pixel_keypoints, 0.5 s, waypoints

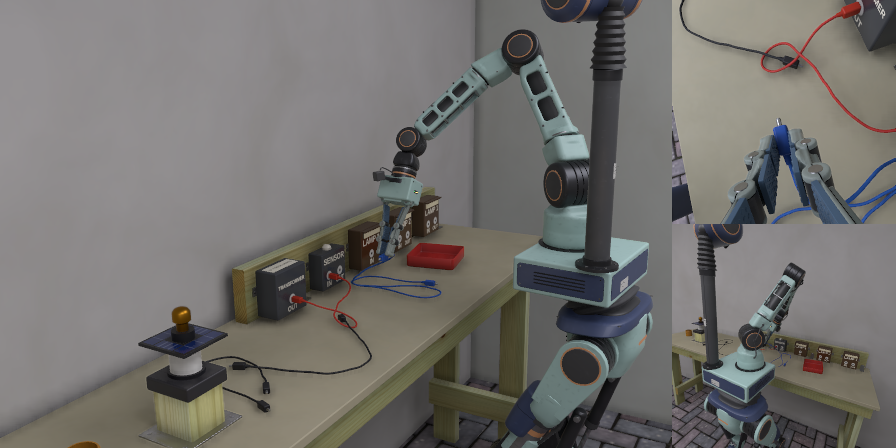R 127 60 1904, -24 96 -11, -79 -13 60, 13. Base. Camera 704, -3 -97 -26

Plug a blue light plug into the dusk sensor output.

R554464518537528532535525531
